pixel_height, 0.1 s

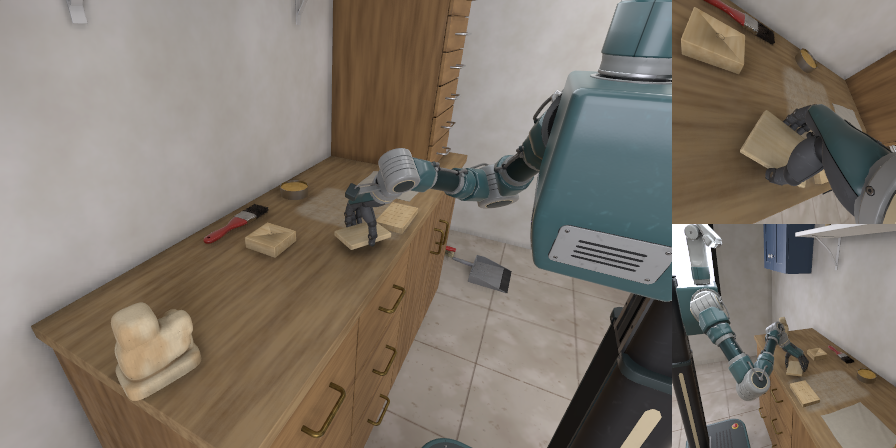R 72 456 779, 4 100 3, -53 0 85, 75, tips 16 5 124, 21 94 126, 4 95 125, -13 94 121, -28 91 108. Camera 491, 1 49 87, 100 -2 0

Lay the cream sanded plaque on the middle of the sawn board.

R367218064500491500485t500525498i500486501m500493500r501495501l500500500
